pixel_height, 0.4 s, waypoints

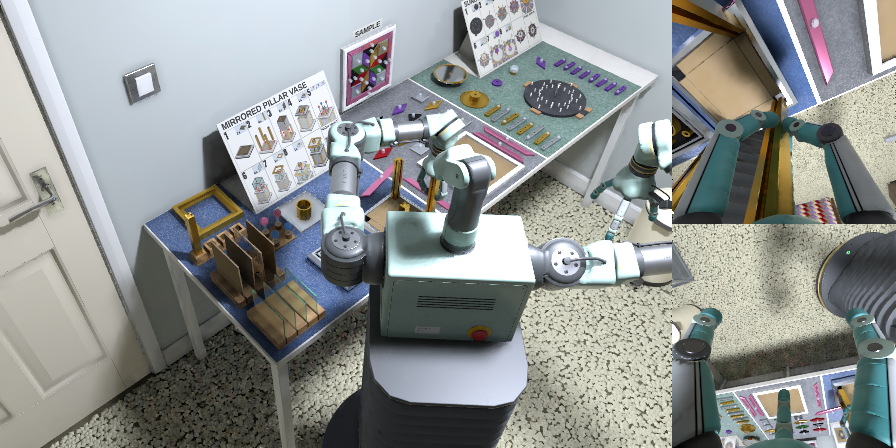R 702 1074 1040, 0 100 0, -100 0 5, 142, tips 0 -82 147, 71 41 147, -71 41 147. L 294 1222 1273, 0 100 0, 70 0 71, 10, tips 0 6 145, 15 -7 146, -16 -7 146. Base. Camera 1329, 0 73 68, 100 -1 0

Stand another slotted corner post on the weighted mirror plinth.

R618214255t500500500m500500500 L433195089500497500490t500487492i480510488m518510489 B500500500
